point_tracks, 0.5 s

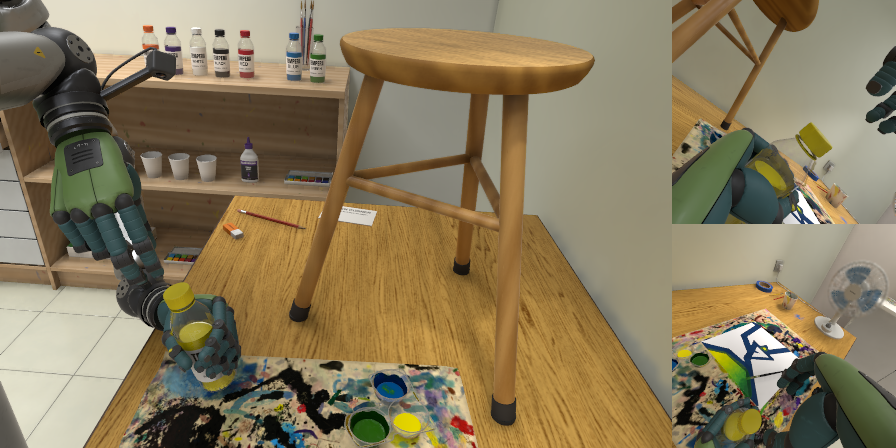R -206 34 518, 21 83 51, 31 44 -84, 50, tips 15 14 124, 24 79 125, 6 79 125, -10 40 66, -22 39 59. L -162 159 566, 21 50 -84, -95 31 -5, 4, tips 16 -31 122, 20 -55 124, 5 -44 121, -12 -51 120, -28 -65 109. Camera 526, 4 -88 -48
0: (93.7, 154.4, 0.457)
1: (146.5, 239.2, 0.548)
2: (145.3, 271.0, 0.489)
3: (0.015, 0.014, 0.124)
4: (0.024, 0.079, 0.125)
5: (0.006, 0.079, 0.125)
6: (-0.010, 0.040, 0.066)
7: (-0.022, 0.039, 0.059)
10: (201.6, 294.0, 0.667)
11: (188.9, 360.1, 0.566)
12: (208.1, 353.6, 0.567)
13: (0.016, -0.031, 0.122)
14: (0.020, -0.055, 0.124)
15: (0.005, -0.044, 0.121)
16: (-0.012, -0.051, 0.120)
17: (-0.028, -0.065, 0.109)

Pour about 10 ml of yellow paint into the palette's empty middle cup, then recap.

0: (94.1, 154.6, 0.457)
1: (146.8, 239.3, 0.548)
2: (145.6, 271.3, 0.489)
5: (0.006, 0.080, 0.125)
6: (-0.010, 0.041, 0.065)
7: (-0.021, 0.039, 0.059)
10: (217.5, 261.0, 0.755)
11: (226.1, 309.5, 0.656)
12: (240.1, 304.5, 0.661)
13: (0.021, -0.060, 0.111)
14: (0.020, -0.040, 0.118)
15: (0.005, -0.043, 0.121)
16: (-0.012, -0.050, 0.120)
17: (-0.028, -0.063, 0.109)
